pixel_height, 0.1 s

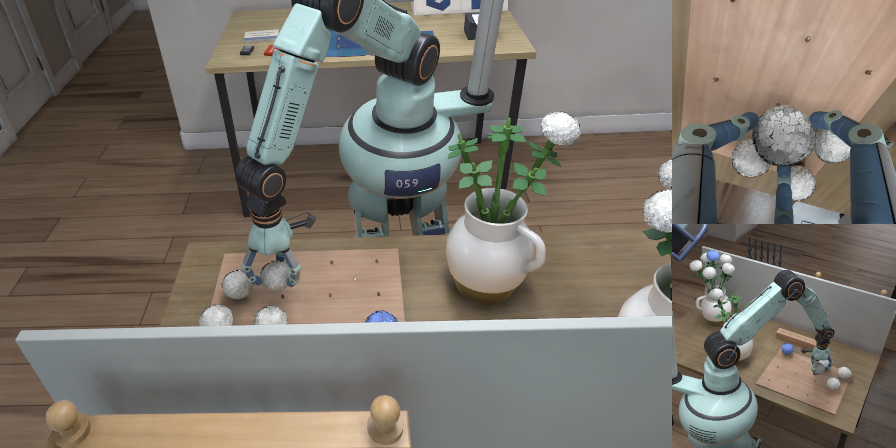R -181 839 884, -1 100 0, -13 0 -99, 66, tips 0 -41 146, 36 20 146, -35 20 146. Base. Camera 930, -4 63 78, 100 6 0

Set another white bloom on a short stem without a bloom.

R276272093500500500485t500505500i492496498m508495498 B500500500
